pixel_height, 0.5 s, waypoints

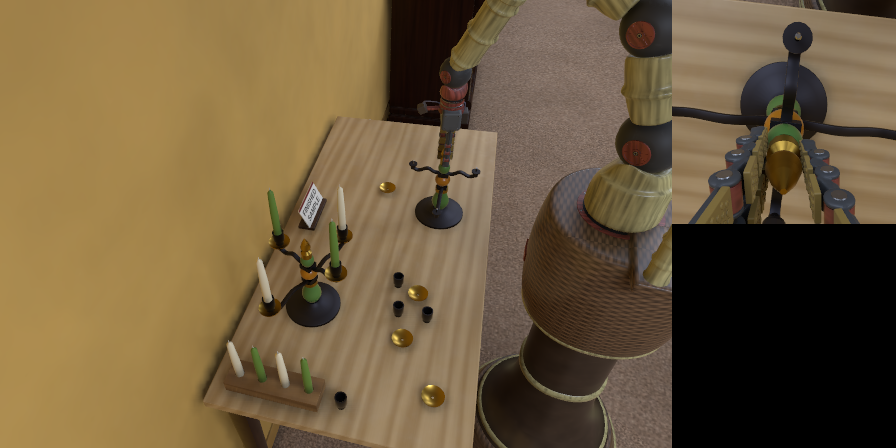R 280 947 1236, 0 100 0, -11 0 -99, 26. Base. Camera 1177, -4 70 71, 100 5 0

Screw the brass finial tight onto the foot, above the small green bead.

R445156230500568500514 B500499500
